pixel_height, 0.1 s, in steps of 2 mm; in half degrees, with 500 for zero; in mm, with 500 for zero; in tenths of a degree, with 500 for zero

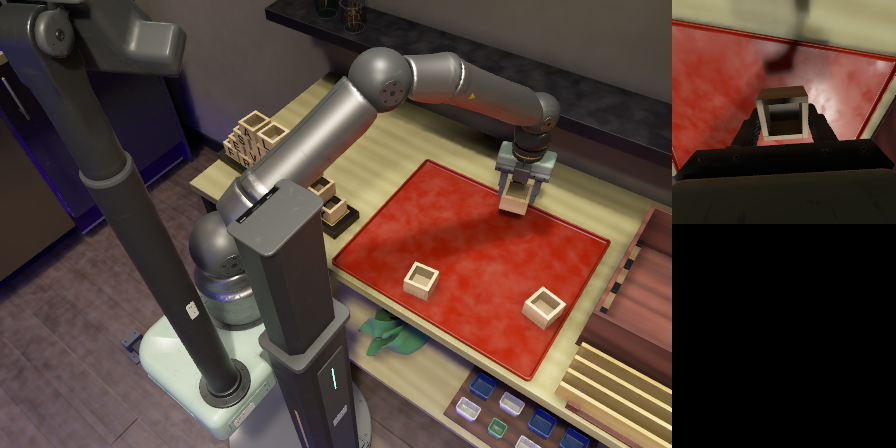R 340 891 817, 1 100 0, 91 -1 -42, 56. Base. Camera 1795, -5 76 64, 100 7 0

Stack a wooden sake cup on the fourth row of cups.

R496185459500518501490 B500500500
